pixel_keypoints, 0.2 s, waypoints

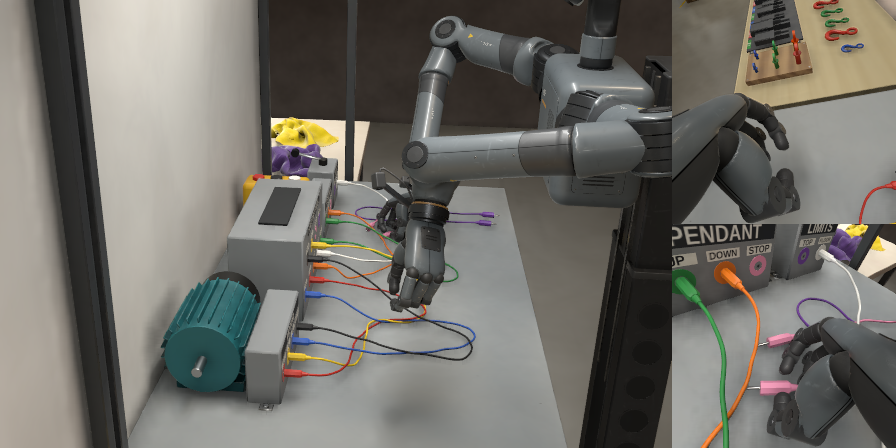R 131 30 2047, -32 93 17, -38 -30 87, 10, tips 18 28 108, 26 64 109, 6 44 75, -13 40 67. L 95 124 1327, -37 81 46, -19 -55 82, 10, tips 17 -28 108, 26 -65 109, 6 -44 75, -13 -41 67. Base. Camera 847, 1 -92 -40

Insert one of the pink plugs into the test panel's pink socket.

R568451501553520502550517499t500500500i500500500m500500500r500500500 L588524500555604501560624498t500500500i500500500m500500500r500500500
